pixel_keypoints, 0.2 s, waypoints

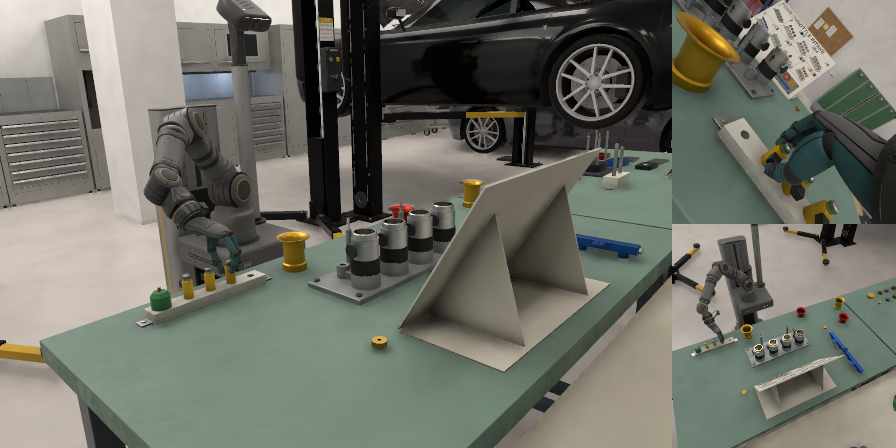R -218 87 1059, 25 96 13, 80 -13 -58, 25, tips 13 20 104, 18 57 106, 3 58 105. Base. Camera 419, -4 -96 -28

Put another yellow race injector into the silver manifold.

R375474498386560494396558503t500511498i499494499m500496499 B500500500
